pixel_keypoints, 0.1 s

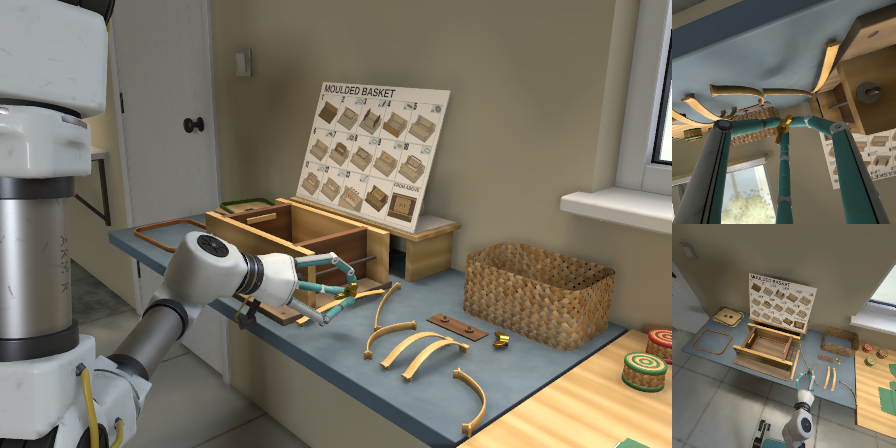R 20 118 1007, 71 21 68, -22 -85 49, 12, tips 0 -12 198, 9 6 199, -12 8 199. Base. Camera 483, 0 -96 -28

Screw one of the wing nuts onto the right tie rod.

R421600531483604525473580529t500518494i476490490m527484487 B500500500
